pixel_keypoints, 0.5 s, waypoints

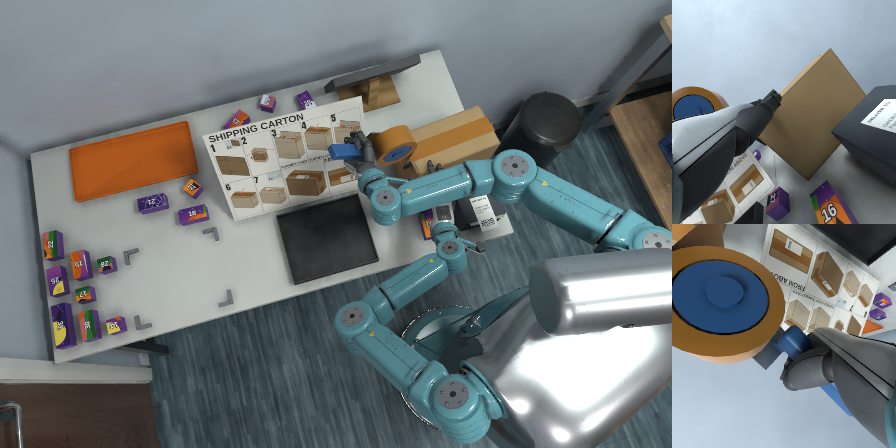R 50 -229 1203, -5 -100 1, -58 4 82, 0, tips 15 63 103, 21 39 73, 5 35 68. L 270 -61 1382, -4 -17 98, 11 98 17, 29, tips 55 -104 74, 27 -143 97, 4 -153 102. Base. Camera 2226, -1 -30 -96

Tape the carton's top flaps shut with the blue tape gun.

R526425495525348495520350495t505521480i498495499m500499498 L608473508597478506596459509t500499501i498504504m502513513 B500500500
